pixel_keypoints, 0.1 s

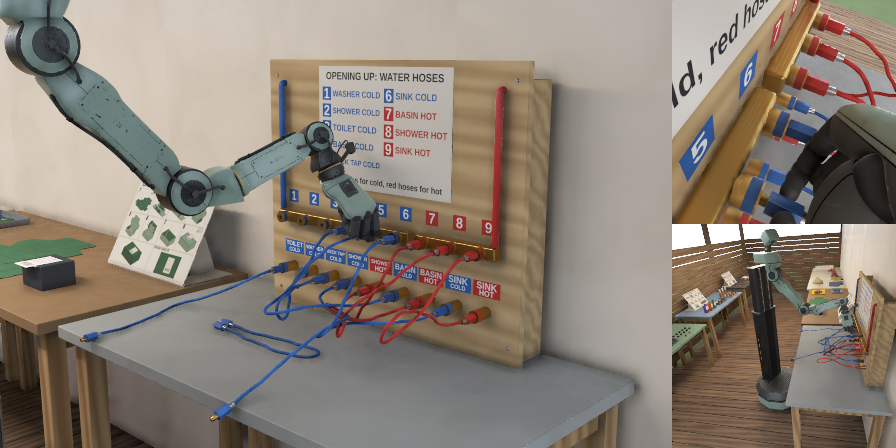R 58 34 2028, 5 83 55, 65 39 -65, 4, tips 22 40 129, 24 70 132, 8 55 75, -14 52 67. Base. Camera 683, -1 -98 -20

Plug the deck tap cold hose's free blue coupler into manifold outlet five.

R522454500522516499526520501t503523487i506477483m500500500r500500500 B500500500
